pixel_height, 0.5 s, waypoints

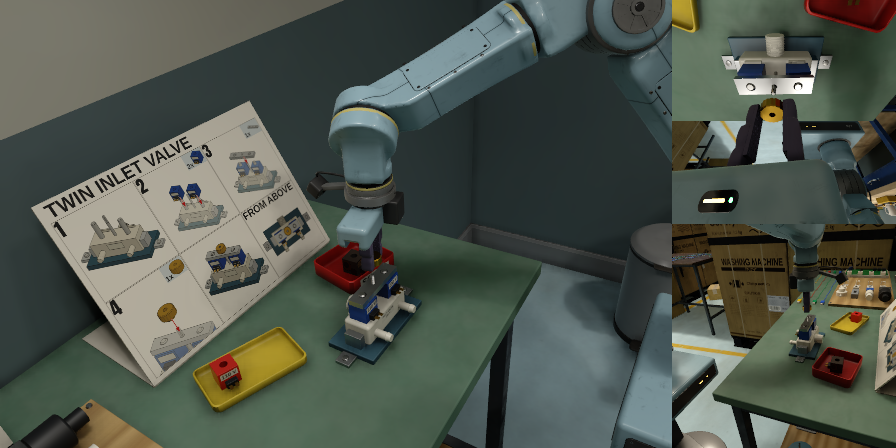R 7 469 659, -1 100 0, 38 0 92, 24. Base. Camera 603, -6 53 84, 99 11 0

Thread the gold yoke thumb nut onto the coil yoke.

R373252130500500500490 B500500500
